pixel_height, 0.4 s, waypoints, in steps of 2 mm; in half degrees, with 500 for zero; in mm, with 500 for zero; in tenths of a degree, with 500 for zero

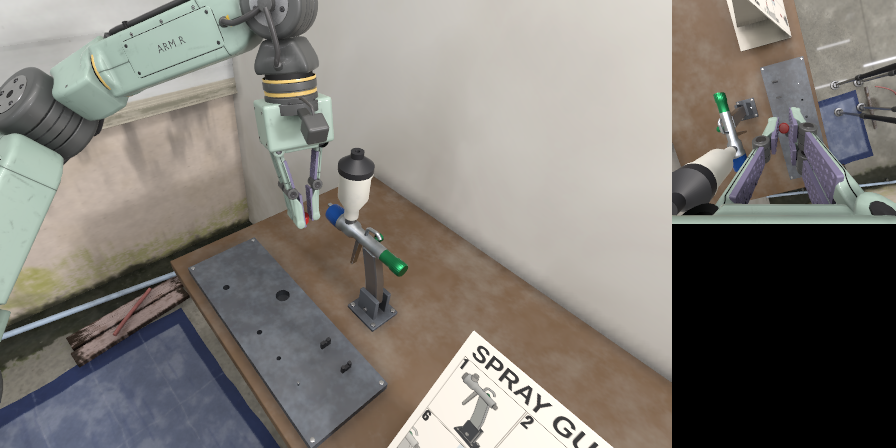R -27 340 409, 11 97 -23, -91 1 -41, 12. Base. Camera 1466, 3 67 74, 100 -5 0

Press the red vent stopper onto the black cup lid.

R332135603495440493495 B500500500
